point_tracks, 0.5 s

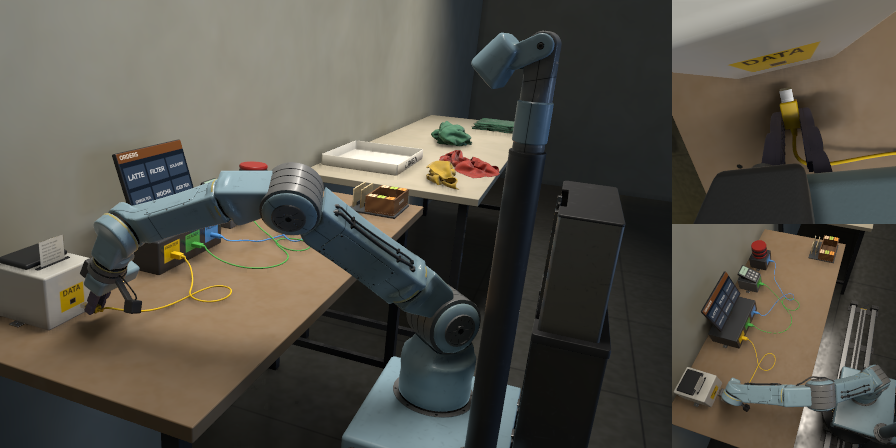R -474 161 1164, -46 78 43, 38 -26 89, 16. Base. Camera 583, 6 -95 -31
0: (110.1, 259.4, 1.112)
1: (84.8, 309.2, 1.148)
2: (98.3, 302.1, 1.179)
base: (0.000, 0.000, 0.000)

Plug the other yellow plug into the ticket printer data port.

0: (98.7, 255.1, 1.116)
1: (76.8, 303.3, 1.159)
2: (84.5, 299.4, 1.177)
